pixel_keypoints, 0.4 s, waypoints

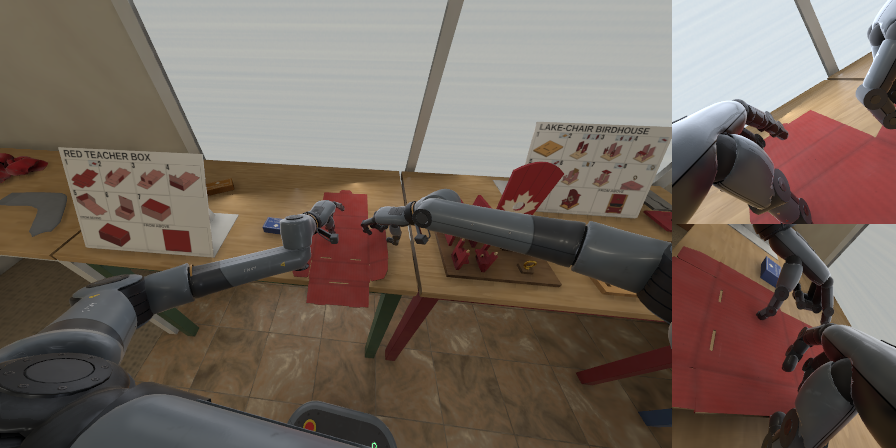R 136 41 702, -9 63 77, -84 -46 27, 28, tips 18 17 107, 27 78 109, 6 44 75, -13 40 67. L -2 -7 745, 30 37 88, -22 92 -31, 67, tips 17 12 120, 28 -99 125, 6 -44 75, -13 -40 67. Base. Head 11 46. Camera 564, 0 -70 -72

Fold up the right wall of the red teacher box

R545470489536514490527501490t501501499i500500500m500500500r500500500 L487475506496518504502478507t503500501i500500500m500500500r500500499 B500500501
